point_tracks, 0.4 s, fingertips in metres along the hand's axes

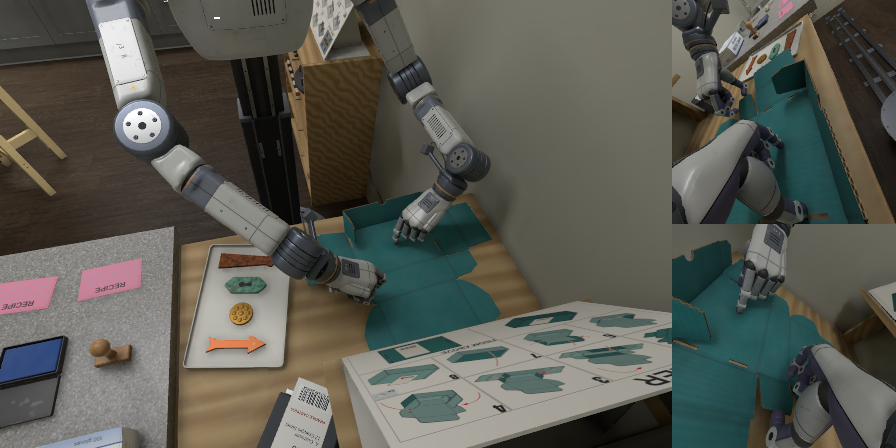R 47 145 782, 6 59 81, 100 -8 -1, 29, tips 16 16 108, 16 75 108, 7 44 74, -10 40 66, -22 39 59. L 187 21 891, -1 60 80, 83 -44 34, 54, tips 15 1 124, 15 -92 126, 6 -44 74, -10 -40 66, -21 -39 59. Base. Camera 747, 2 -59 -81
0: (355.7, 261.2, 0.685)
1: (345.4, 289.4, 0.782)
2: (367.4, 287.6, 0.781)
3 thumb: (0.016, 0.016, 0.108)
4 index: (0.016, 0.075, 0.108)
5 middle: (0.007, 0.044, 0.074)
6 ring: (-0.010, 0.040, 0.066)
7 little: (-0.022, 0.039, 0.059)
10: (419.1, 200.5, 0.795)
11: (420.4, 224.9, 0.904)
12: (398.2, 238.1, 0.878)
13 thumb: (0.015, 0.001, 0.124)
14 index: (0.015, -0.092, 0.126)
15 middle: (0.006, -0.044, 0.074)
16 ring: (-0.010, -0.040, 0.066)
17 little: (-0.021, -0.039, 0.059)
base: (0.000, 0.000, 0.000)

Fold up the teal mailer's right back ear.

0: (380.2, 250.9, 0.677)
1: (368.2, 280.0, 0.775)
2: (387.9, 278.6, 0.774)
3 thumb: (0.017, 0.022, 0.105)
7 little: (-0.021, 0.039, 0.059)
10: (415.7, 208.0, 0.810)
11: (420.0, 228.3, 0.921)
12: (396.3, 243.5, 0.897)
13 thumb: (0.015, 0.002, 0.124)
14 index: (0.014, -0.101, 0.124)
base: (0.000, 0.000, 0.001)
